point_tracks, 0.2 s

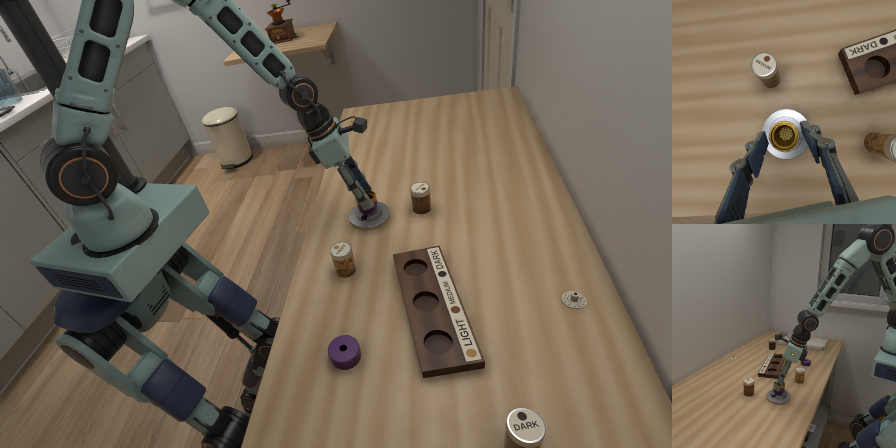R 66 -73 973, 51 67 54, 0 63 -78, 58. Base. Camera 630, -20 -77 -61
0: (337.5, 153.2, 0.908)
1: (362.2, 182.9, 1.003)
2: (364.0, 201.6, 0.943)
base: (0.000, 0.000, 0.000)

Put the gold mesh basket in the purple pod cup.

0: (337.7, 152.5, 0.907)
1: (362.4, 182.2, 1.003)
2: (364.3, 201.2, 0.941)
